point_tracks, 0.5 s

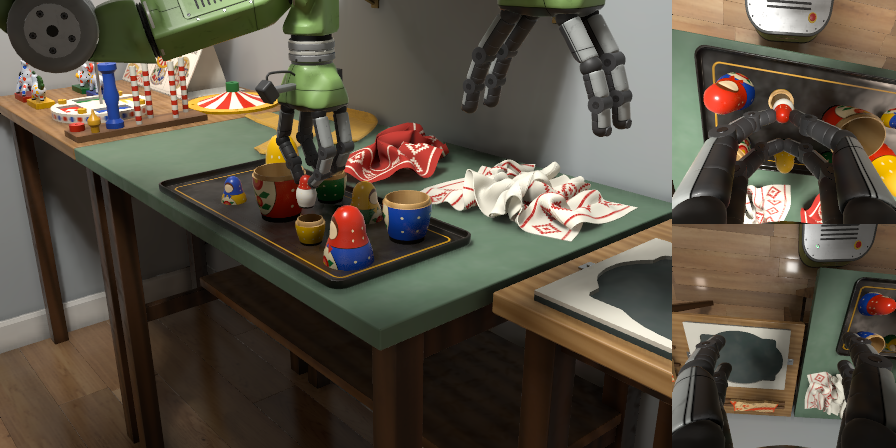R 203 -115 740, 3 93 36, -68 -25 69, 126, tips 18 -74 147, 18 74 147, -18 74 147, -18 -74 147. L -28 -70 1021, 2 93 36, -70 -24 67, 12, tips 18 12 147, 18 -16 147, -18 -6 143, -18 5 143. Camera 399, -3 -93 -36
0: (550.2, -21.8, 0.697)
1: (610.3, 117.3, 0.689)
2: (480.7, 96.7, 0.790)
3: (0.018, -0.074, 0.147)
4: (0.018, 0.074, 0.147)
5: (-0.018, 0.074, 0.147)
6: (-0.018, -0.074, 0.147)
10: (311.7, 83.2, 0.977)
11: (306.5, 169.3, 1.031)
12: (322.4, 173.9, 1.010)
13: (0.018, 0.012, 0.147)
14: (0.018, -0.016, 0.147)
15: (-0.018, -0.006, 0.143)
16: (-0.018, 0.005, 0.143)

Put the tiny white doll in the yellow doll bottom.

0: (549.8, -21.9, 0.697)
1: (610.0, 117.2, 0.689)
2: (480.5, 96.6, 0.790)
10: (311.8, 86.5, 0.976)
11: (310.2, 173.6, 1.025)
12: (320.8, 176.3, 1.012)
13: (0.018, -0.003, 0.140)
14: (0.018, 0.008, 0.136)
15: (-0.018, 0.007, 0.137)
16: (-0.018, -0.007, 0.137)
